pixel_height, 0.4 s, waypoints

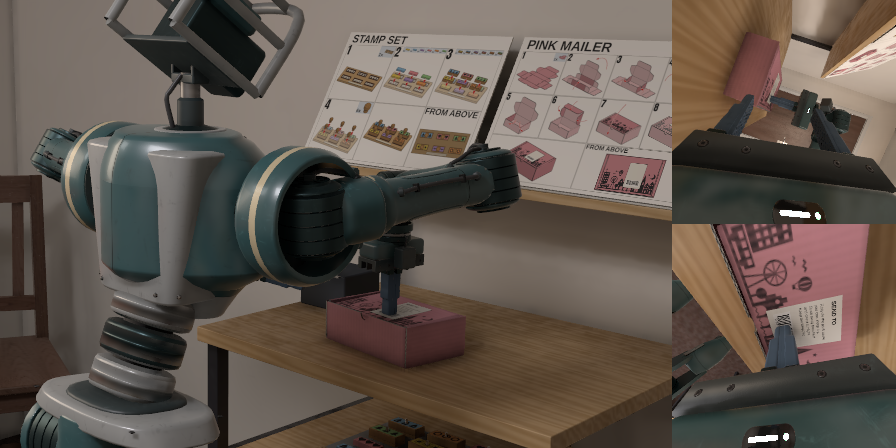R 103 486 1833, -1 100 0, 79 1 62, 0. L -51 439 1969, 93 19 -32, 20 -98 -2, 80. Base. Camera 567, 0 18 98, 100 -2 0

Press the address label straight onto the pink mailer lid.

R391296101500500500540 L303261128500500500500 B500500500
